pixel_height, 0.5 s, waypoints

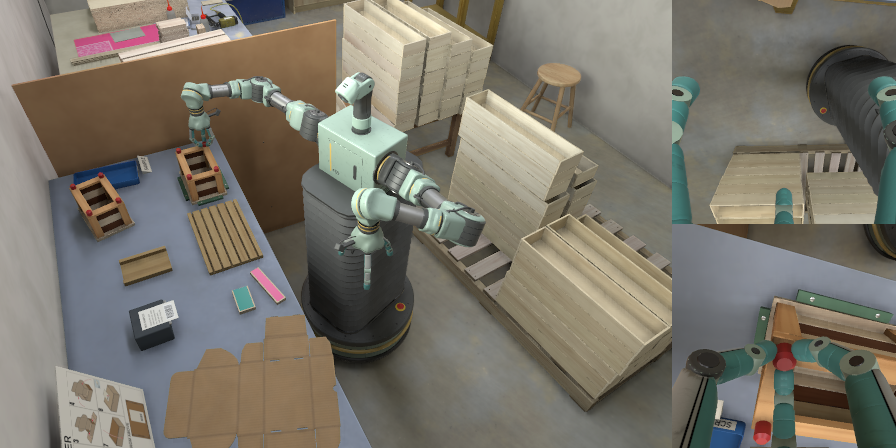R -566 1304 1761, 0 100 -1, 16 -1 -99, 16, tips 0 -16 146, 14 8 146, -14 8 146. L 88 1124 941, 0 100 0, -86 0 51, 142, tips 0 82 147, 71 -41 147, -71 -41 147. Base. Camera 1444, 0 72 70, 100 0 0

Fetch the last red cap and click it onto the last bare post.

R203141142500500500518t500485499i508505498m492505498 L365262319500501500500 B500500500
